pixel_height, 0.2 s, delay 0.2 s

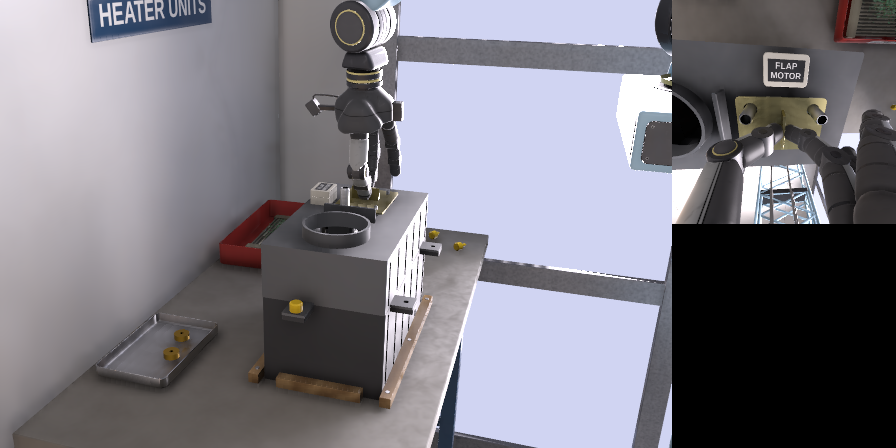R 60 371 1190, 5 100 8, 30 -10 95, 0, tips 0 -13 175, 30 108 171, 0 8 177, -30 95 176. Base. Camera 651, 1 35 94, 100 -2 0

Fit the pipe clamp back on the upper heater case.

R365186275500500500500t500518491i500501499m500473485r500500500 B500500500
